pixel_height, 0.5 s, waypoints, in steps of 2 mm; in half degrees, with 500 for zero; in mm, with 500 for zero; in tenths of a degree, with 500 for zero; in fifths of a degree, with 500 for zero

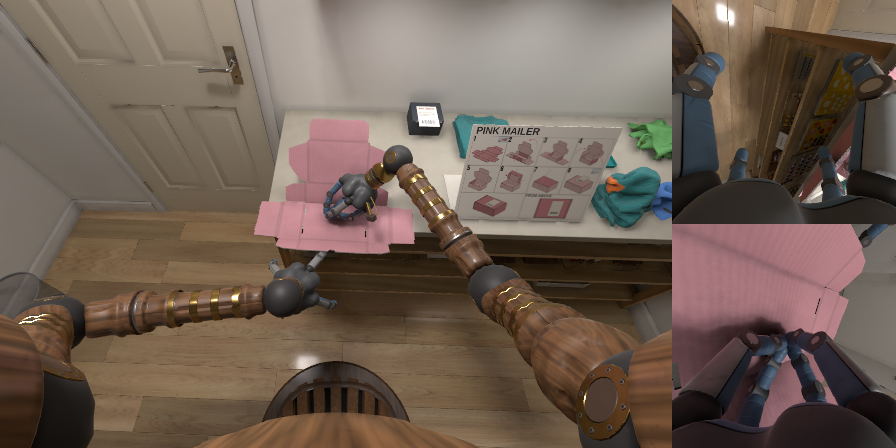R -15 839 564, -66 74 -13, -65 -48 59, 0, tips 0 -5 175, 10 2 179, 2 13 180, -8 5 177. L -98 880 338, 5 89 45, -83 -22 51, 195, tips 0 110 179, 110 0 179, 0 -110 179, -105 -1 181. Base. Head 0 58. Camera 1678, 0 85 53, 100 0 0

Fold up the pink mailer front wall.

R330214416500500499500t500516490i466498476m498464474r530495479 L303268416505496505500t500500500m500500500r489503495 B500500500
